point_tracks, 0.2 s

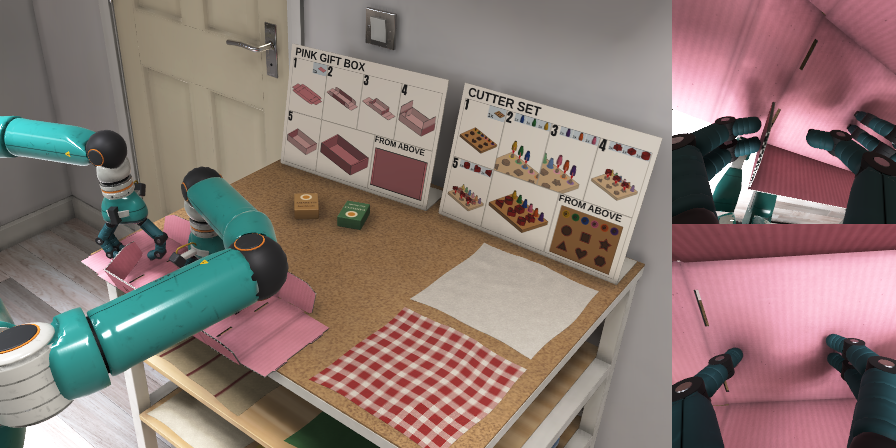R -232 134 1447, 0 84 54, -77 -35 54, 93, tips 0 -55 145, 12 53 146, -12 57 146. L -387 68 1496, 13 87 48, 96 2 -29, 44, tips 0 31 130, 12 -30 130, -12 -31 131. Base. Camera 897, 0 -85 -53
0: (207.8, 241.0, 1.383)
1: (233.8, 305.6, 1.417)
2: (193.4, 282.0, 1.478)
3: (0.000, -0.055, 0.145)
4: (0.012, 0.053, 0.146)
5: (-0.012, 0.057, 0.146)
10: (122.2, 204.1, 1.438)
11: (152.7, 258.2, 1.487)
12: (124.0, 257.1, 1.506)
13: (0.000, 0.031, 0.130)
14: (0.012, -0.030, 0.130)
15: (-0.012, -0.031, 0.131)
base: (0.000, 0.000, 0.000)

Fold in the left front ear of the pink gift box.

0: (210.5, 249.7, 1.393)
1: (233.4, 312.4, 1.429)
2: (198.8, 292.0, 1.483)
3: (0.000, -0.050, 0.146)
4: (0.012, 0.050, 0.147)
5: (-0.012, 0.052, 0.147)
10: (128.4, 205.5, 1.432)
11: (157.2, 261.6, 1.475)
12: (131.1, 258.3, 1.501)
13: (0.000, 0.031, 0.129)
14: (0.012, -0.029, 0.130)
15: (-0.012, -0.029, 0.131)
